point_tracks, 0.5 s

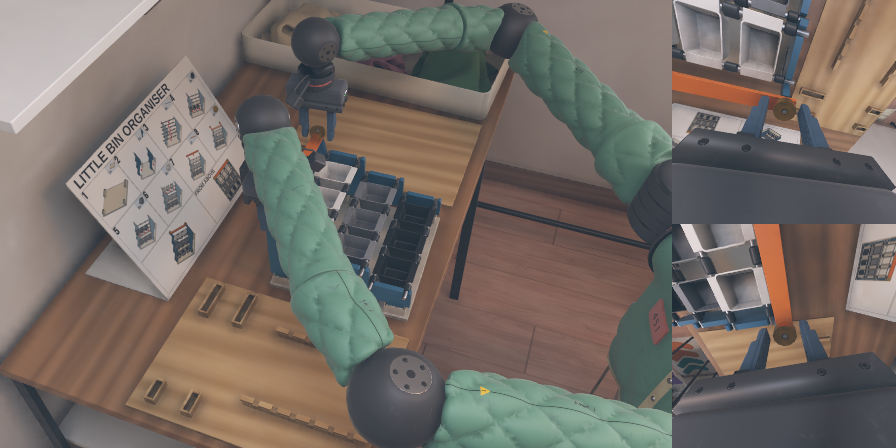R -36 -187 1433, 1 68 73, -97 -18 18, 42. L -115 -16 1267, 0 69 72, -30 69 -66, 42. Camera 1105, 0 -69 -73
0: (315.6, 81.5, 1.345)
1: (332.0, 133.0, 1.428)
2: (302.5, 128.2, 1.439)
10: (265.7, 163.7, 1.180)
11: (264.3, 225.9, 1.247)
12: (276.7, 202.4, 1.287)

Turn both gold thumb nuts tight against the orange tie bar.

0: (320.1, 58.7, 1.323)
1: (346.2, 112.5, 1.405)
2: (296.9, 107.7, 1.417)
10: (262.5, 151.2, 1.139)
11: (259.9, 224.6, 1.192)
12: (275.7, 184.9, 1.259)
